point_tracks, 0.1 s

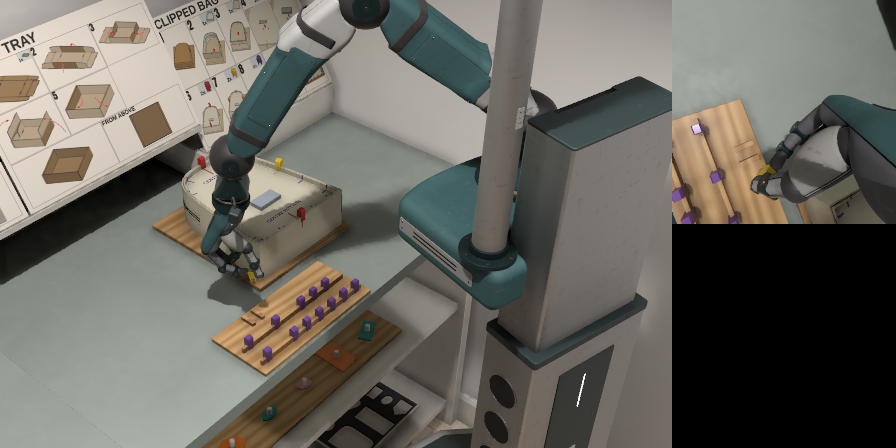R -164 89 1670, 51 75 41, -83 32 45, 7, tips 22 18 126, 20 39 113, 6 40 63. Base. Camera 1979, 1 -80 -60
0: (205.5, 222.3, 1.621)
1: (249.6, 270.6, 1.664)
2: (237.8, 275.0, 1.676)
3: (0.022, 0.018, 0.126)
4: (0.020, 0.039, 0.113)
5: (0.006, 0.040, 0.063)
base: (0.000, 0.000, 0.000)

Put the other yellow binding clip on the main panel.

0: (187.7, 203.5, 1.631)
1: (232.7, 244.8, 1.694)
2: (223.7, 249.7, 1.699)
3: (0.022, 0.023, 0.125)
4: (0.020, 0.036, 0.111)
5: (0.005, 0.040, 0.064)
